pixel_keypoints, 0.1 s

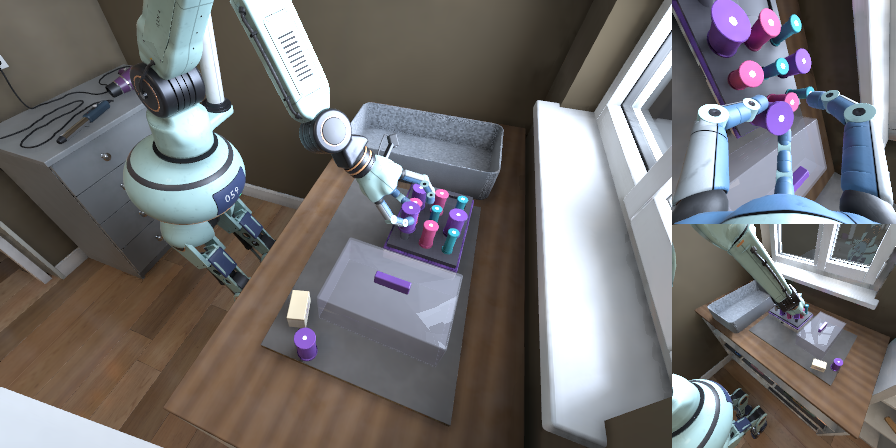R 163 -36 675, 73 49 48, 28 43 -86, 48, tips 0 -29 147, 33 19 147, -24 15 147. Base. Camera 638, -1 -67 -74

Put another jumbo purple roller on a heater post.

R537437521568476510580490530t500507498i500500500m506491497
